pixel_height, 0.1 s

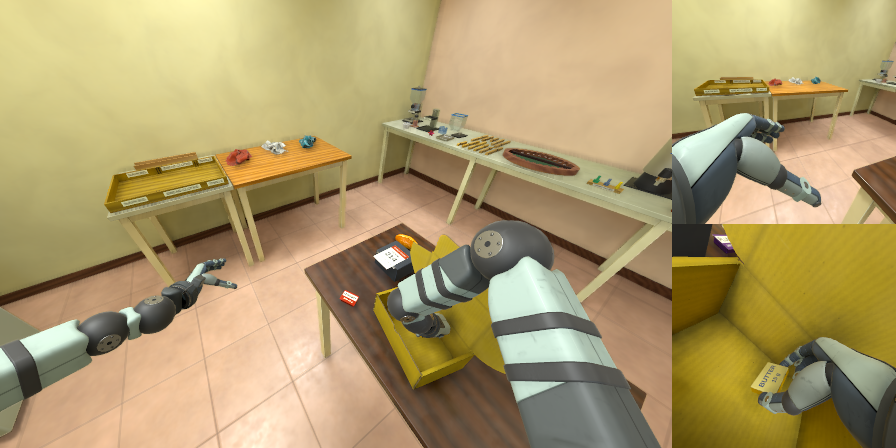R 269 654 322, -3 100 8, 96 0 27, 27, tips 14 12 105, 12 65 105, 5 37 55, -9 35 49. L -308 504 413, 60 60 53, 60 10 -80, 81, tips 13 10 103, 18 -89 104, 3 -89 105, -11 -90 102. Base. Head -2 38. Camera 702, 0 62 79, 100 0 0

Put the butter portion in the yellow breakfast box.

R427337029500500500485t500506499i501494499m500500501r500500500 L226272198 B500500500
